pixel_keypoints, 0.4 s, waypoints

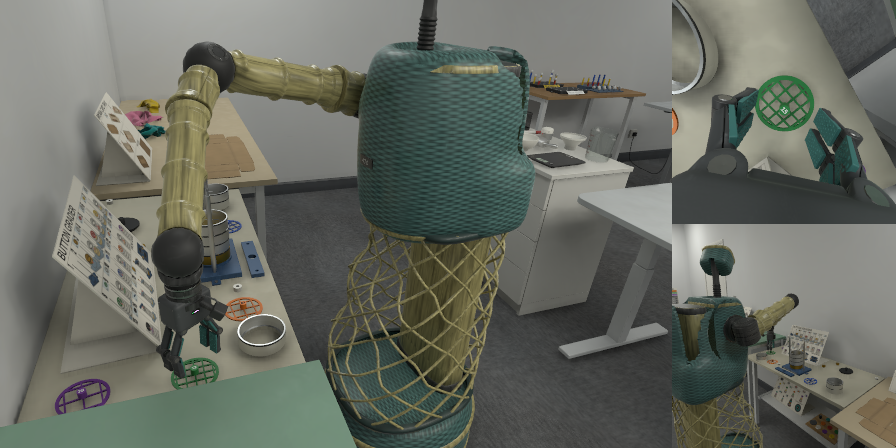R -282 256 902, -3 89 45, -59 35 -73, 75. Base. Camera 698, 4 -89 -45

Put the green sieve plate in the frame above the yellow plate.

R351637516370697500346722531 B500500500
